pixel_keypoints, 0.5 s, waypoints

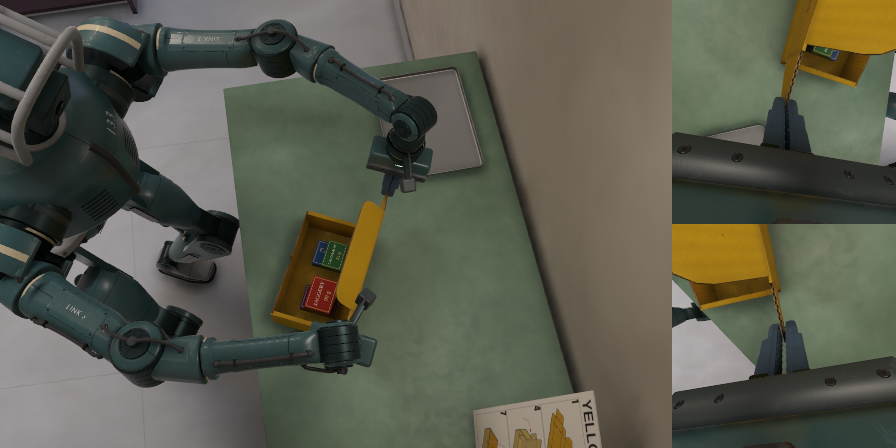R 13 215 1237, 4 17 98, 96 27 -9, 6. L 102 -69 1346, -14 52 84, -97 -24 -1, 2. Base. Camera 2215, -2 -37 -93

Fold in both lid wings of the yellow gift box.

R493671502494669502504677501 L553386501541443501549445501 B500500500
